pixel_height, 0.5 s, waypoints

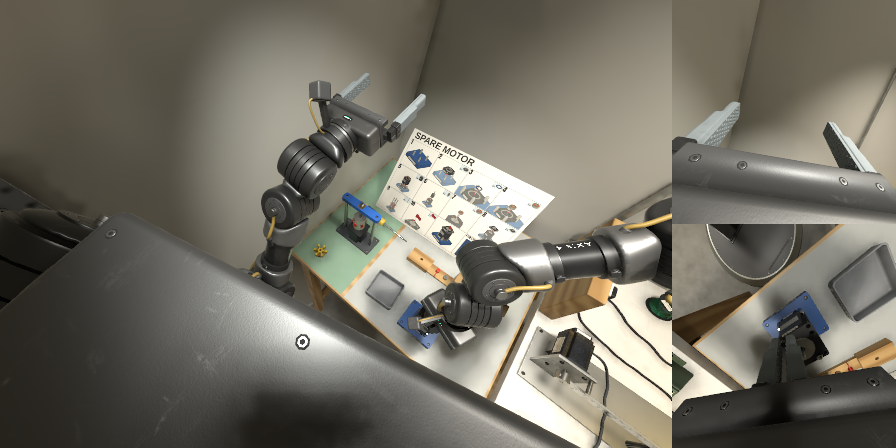R 238 655 114, 0 100 1, -42 0 91, 7. L 96 249 434, 68 -20 70, 71 -7 -70, 110. Base. Camera 771, 0 85 53, 100 0 0

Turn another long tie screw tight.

R432325117500642501493 L389091522 B500500501
